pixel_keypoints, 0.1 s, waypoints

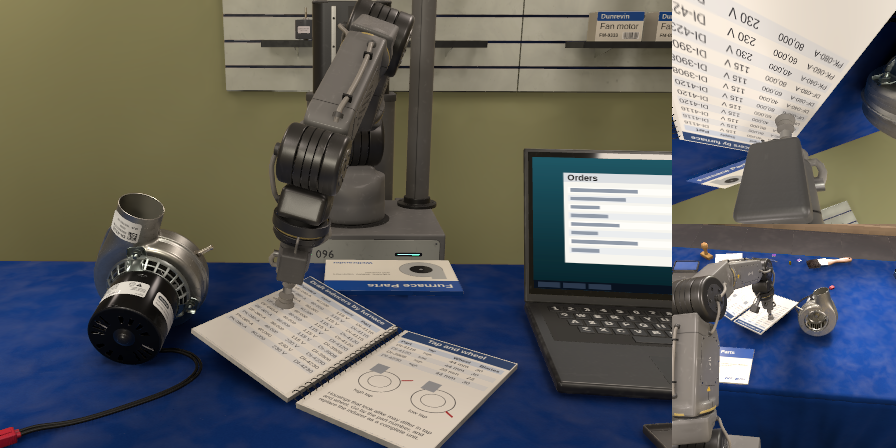R -65 102 814, -20 89 41, -98 -20 -6, 0. Camera 355, 0 -96 -27

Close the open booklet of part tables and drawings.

R480480480453596496438588493
